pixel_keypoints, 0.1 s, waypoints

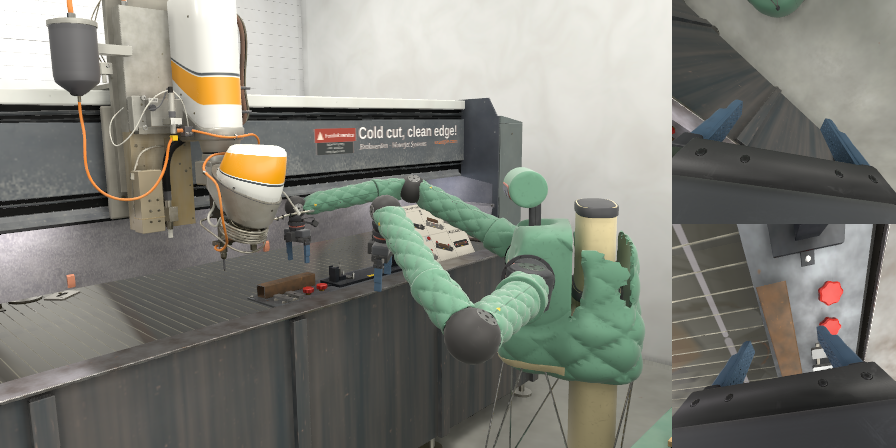R -150 138 2322, 4 99 16, 72 8 -69, 88. L 136 158 1685, -1 94 35, -30 33 -89, 110. Base. Camera 613, -3 -99 -15

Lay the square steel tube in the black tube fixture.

R457508501450549501467556500 L547522500540594500551566500 B500499500
